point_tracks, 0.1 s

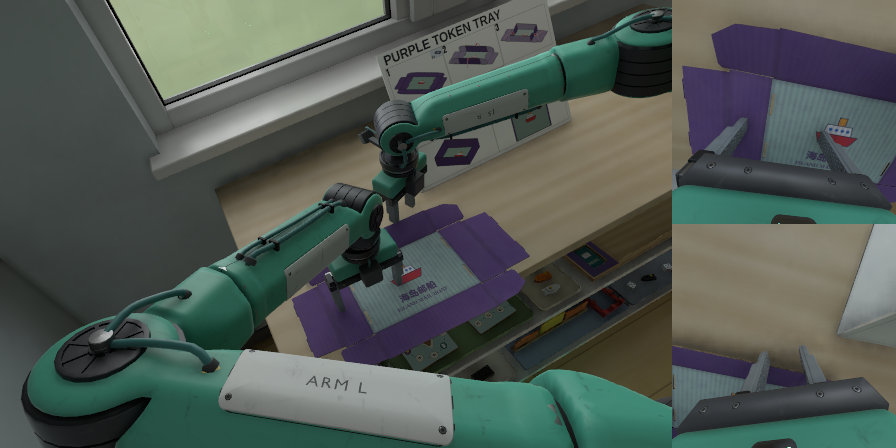R 136 -30 836, 16 63 76, 66 -64 38, 43. L 60 121 735, 18 67 72, 91 -40 15, 104. Base. Camera 633, -18 -67 -72
0: (398.4, 165.6, 0.744)
1: (391.7, 218.2, 0.823)
2: (410.2, 198.8, 0.848)
10: (358.9, 248.2, 0.649)
11: (398.4, 275.6, 0.744)
12: (337.0, 304.5, 0.726)
base: (0.000, 0.000, 0.000)

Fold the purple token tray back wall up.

0: (406.0, 163.2, 0.715)
1: (397.4, 218.9, 0.792)
2: (418.4, 200.1, 0.816)
10: (360.0, 250.7, 0.656)
11: (397.8, 277.9, 0.752)
12: (336.9, 306.7, 0.731)
base: (0.000, 0.000, 0.001)
